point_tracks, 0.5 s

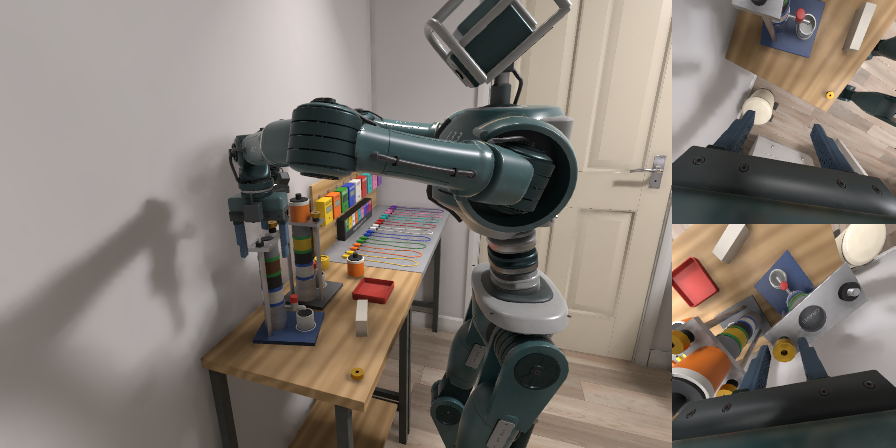R -174 -4 1033, 5 95 32, -61 28 -74, 39. L -150 56 796, 6 95 31, 99 -1 -15, 78. Base. Camera 608, -5 -95 -31
0: (266.3, 178.0, 0.995)
1: (278.7, 218.5, 1.055)
2: (262.7, 224.5, 1.012)
10: (256.5, 194.3, 0.759)
11: (286.3, 249.9, 0.789)
12: (241.2, 250.0, 0.803)
base: (0.000, 0.000, 0.000)

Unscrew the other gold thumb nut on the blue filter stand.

0: (265.9, 177.8, 0.995)
1: (281.1, 221.3, 1.028)
2: (260.3, 221.2, 1.038)
10: (256.5, 194.4, 0.759)
11: (286.2, 249.9, 0.789)
12: (241.2, 250.1, 0.803)
